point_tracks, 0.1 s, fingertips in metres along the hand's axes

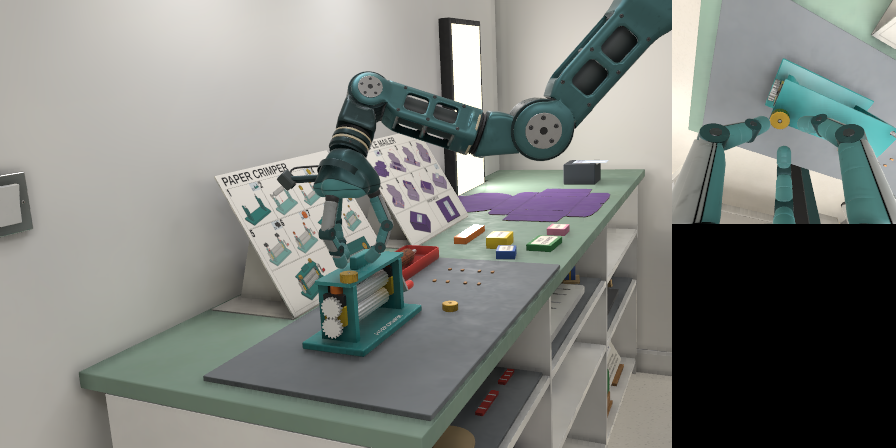R 24 46 1088, 7 98 19, 58 -19 79, 38, tips 0 -28 152, 24 14 152, -24 14 152. Base. Camera 1277, -7 -98 -19
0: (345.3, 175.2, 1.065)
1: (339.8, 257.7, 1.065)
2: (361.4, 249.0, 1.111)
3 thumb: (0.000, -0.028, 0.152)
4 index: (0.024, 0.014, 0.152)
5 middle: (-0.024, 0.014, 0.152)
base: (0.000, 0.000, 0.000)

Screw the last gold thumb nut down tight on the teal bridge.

0: (358.8, 168.7, 1.083)
1: (354.6, 249.3, 1.086)
2: (374.2, 242.0, 1.125)
3 thumb: (0.000, -0.023, 0.151)
4 index: (0.018, 0.010, 0.150)
5 middle: (-0.019, 0.011, 0.151)
